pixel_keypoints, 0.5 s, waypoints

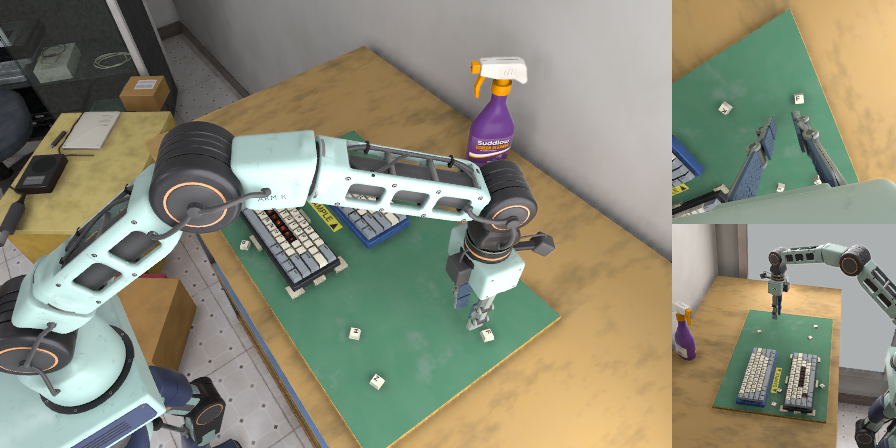R 221 142 792, 7 62 78, 36 71 -60, 30. Base. Camera 1754, -8 -63 -77

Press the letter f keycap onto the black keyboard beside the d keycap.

R664600505645636504658675503 B500500500
